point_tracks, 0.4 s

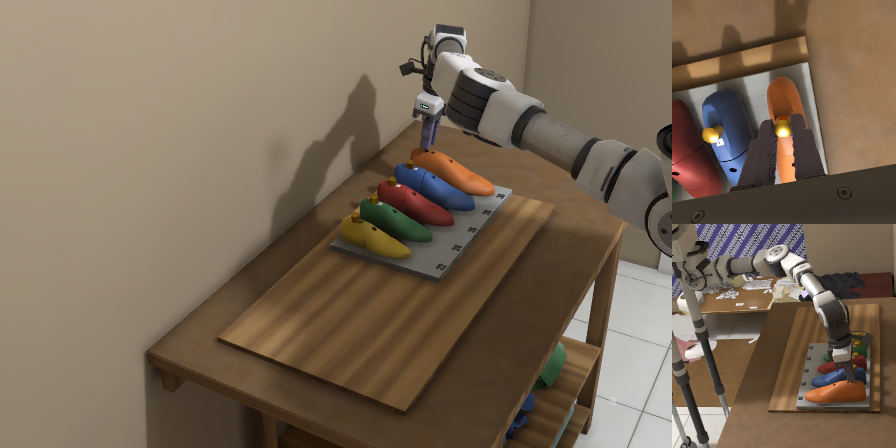R 193 -175 1774, -10 79 61, 51 -48 71, 15. Base. Camera 928, -4 -84 -54
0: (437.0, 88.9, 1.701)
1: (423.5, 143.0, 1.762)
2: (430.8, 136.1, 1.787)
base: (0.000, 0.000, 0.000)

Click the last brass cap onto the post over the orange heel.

0: (436.7, 95.3, 1.709)
1: (424.2, 148.1, 1.772)
2: (429.7, 142.8, 1.791)
